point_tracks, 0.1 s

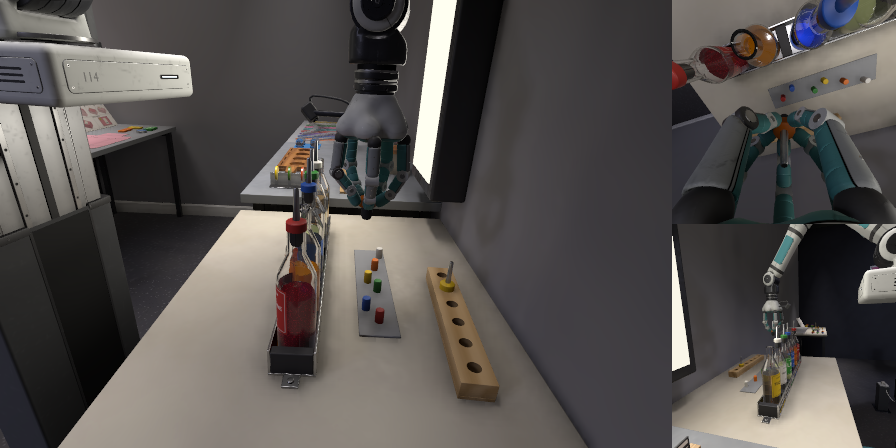R 49 -43 546, -3 92 39, 96 -9 27, 21, tips 0 -19 147, 18 -5 147, 11 15 147, -11 15 146, -17 -5 147. Base. Camera 401, 4 -92 -39
0: (372.5, 113.9, 0.499)
1: (354.5, 195.8, 0.541)
2: (379.3, 194.1, 0.552)
3: (0.000, -0.019, 0.147)
4: (0.018, -0.005, 0.147)
5: (0.011, 0.015, 0.147)
6: (-0.011, 0.015, 0.146)
7: (-0.017, -0.005, 0.147)
base: (0.000, 0.000, 0.000)

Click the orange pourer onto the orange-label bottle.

0: (341.3, 92.8, 0.486)
1: (329.3, 178.1, 0.530)
2: (345.8, 177.3, 0.537)
3: (0.000, -0.004, 0.139)
4: (-0.003, 0.000, 0.135)
5: (-0.001, -0.004, 0.135)
6: (0.001, -0.001, 0.135)
7: (0.005, 0.001, 0.133)
